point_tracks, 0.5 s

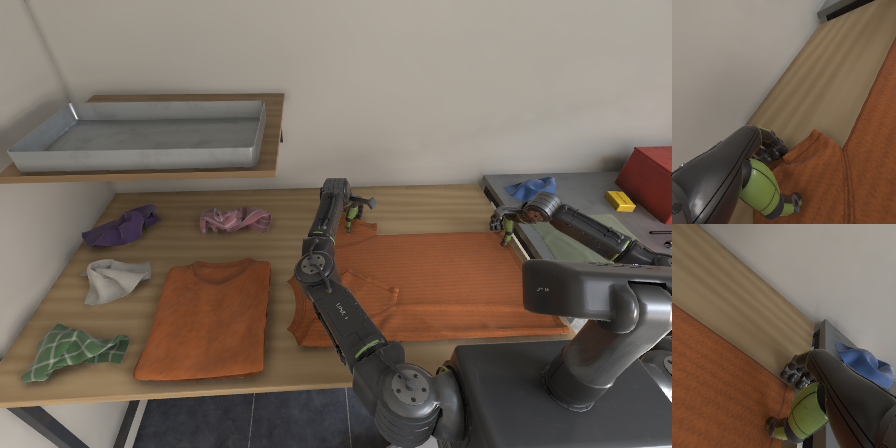R 522 33 1151, -2 75 66, -6 -66 75, 57, tips 15 10 124, 21 82 125, 4 83 125, -13 80 122, -28 81 109. L 57 -6 1187, -1 75 66, -42 59 -68, 59, tips 15 -11 124, 21 -84 125, 4 -84 125, -13 -81 122, -27 -83 109. Base. Camera 777, 1 -76 -65
0: (510.3, 203.9, 1.072)
1: (502.6, 241.8, 1.122)
2: (493.0, 225.4, 1.180)
3: (0.015, 0.010, 0.124)
4: (0.021, 0.082, 0.125)
5: (0.004, 0.083, 0.125)
6: (-0.013, 0.080, 0.122)
7: (-0.028, 0.081, 0.109)
10: (353.8, 192.0, 1.108)
11: (347.4, 228.5, 1.160)
12: (356.7, 214.4, 1.214)
13: (0.015, -0.011, 0.124)
14: (0.021, -0.084, 0.125)
15: (0.004, -0.084, 0.125)
16: (-0.013, -0.081, 0.122)
17: (-0.027, -0.083, 0.109)
base: (0.000, 0.000, 0.000)

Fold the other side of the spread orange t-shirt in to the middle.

0: (510.0, 204.7, 1.074)
1: (501.8, 241.5, 1.127)
2: (493.2, 226.9, 1.179)
3: (0.015, 0.017, 0.124)
4: (0.021, 0.078, 0.125)
5: (0.004, 0.081, 0.125)
6: (-0.013, 0.076, 0.122)
7: (-0.028, 0.078, 0.109)
10: (353.7, 192.7, 1.110)
11: (348.3, 227.7, 1.168)
12: (355.7, 216.3, 1.211)
13: (0.016, -0.021, 0.124)
14: (0.021, -0.078, 0.125)
15: (0.004, -0.080, 0.125)
16: (-0.013, -0.076, 0.122)
17: (-0.027, -0.077, 0.109)
